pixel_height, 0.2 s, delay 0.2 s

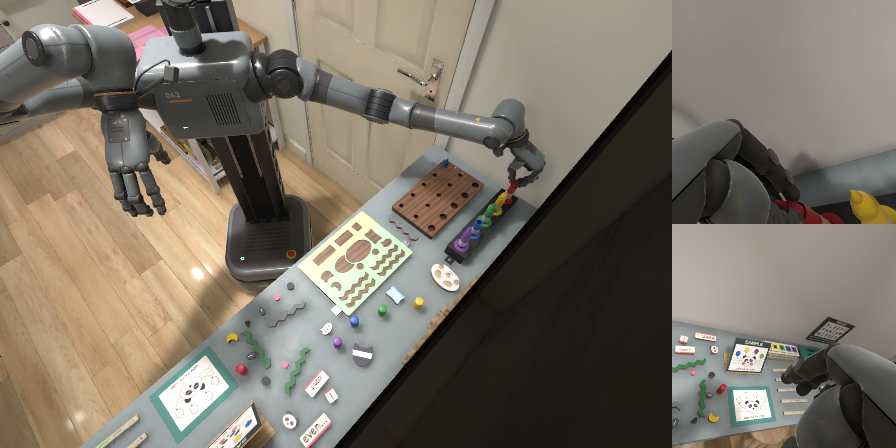R -343 506 409, 0 100 0, 8 0 -100, 96, tips 17 -13 122, 29 106 123, 6 107 125, -18 107 121. L 518 832 657, 0 100 -2, -93 1 38, 5, tips 17 -34 123, 24 -56 125, 6 -55 125, -14 -43 56. Base. Camera 967, -2 85 53, 100 3 0

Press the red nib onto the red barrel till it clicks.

R158182461500500500500t500500500 L517179137500500500495t501489497i500506498m500506497r500500500 B500500500
